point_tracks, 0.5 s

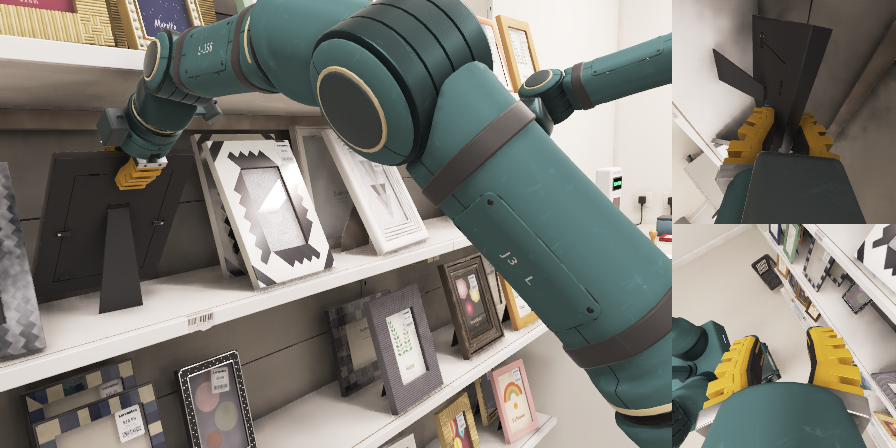R 200 -49 883, -62 73 -30, -50 -7 86, 48. L -273 -75 804, -56 47 68, -40 -87 28, 13. Camera 1376, -2 -99 -13
0: (520.2, 131.0, 0.919)
1: (493.0, 189.2, 0.854)
2: (459.6, 188.1, 0.913)
10: (158.1, 109.5, 0.722)
11: (120.7, 154.2, 0.809)
12: (128.4, 176.0, 0.799)

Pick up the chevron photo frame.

0: (521.4, 130.9, 0.918)
1: (493.8, 189.1, 0.853)
2: (461.0, 188.0, 0.911)
10: (183.0, 73.4, 0.679)
11: (143.4, 133.0, 0.762)
12: (150.4, 149.7, 0.754)
